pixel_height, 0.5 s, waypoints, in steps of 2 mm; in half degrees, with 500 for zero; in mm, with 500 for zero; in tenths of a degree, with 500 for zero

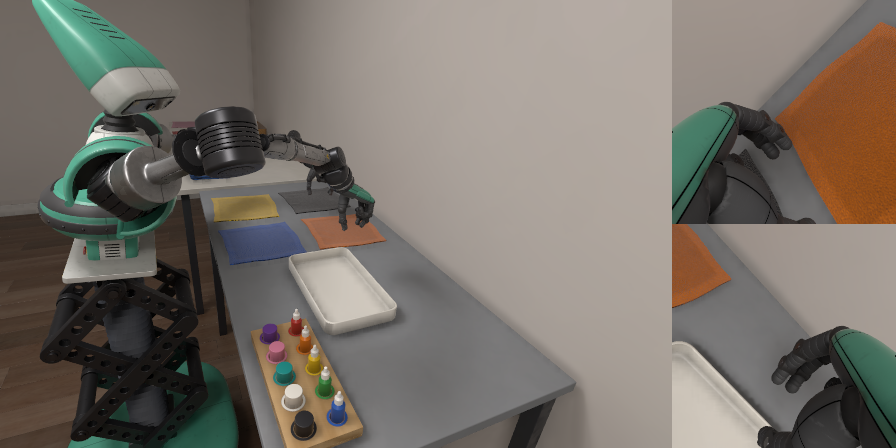R 67 436 933, -1 100 -1, 80 1 61, 38, tips 15 20 124, 24 73 125, 6 74 125, -10 40 66, -21 39 59. L -36 503 1355, 0 100 -1, -98 0 -20, 63, tips 15 -8 125, 23 -86 126, 7 -85 126, -10 -40 66, -21 -39 60. Base. Camera 1446, 2 43 90, 100 -5 0

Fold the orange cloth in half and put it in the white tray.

R352222506500500500499t500500500i500500500m500500500r500500500l499500500 L320191470500500500483t500494500i500504500m500505500r500500501l500500500 B500500500
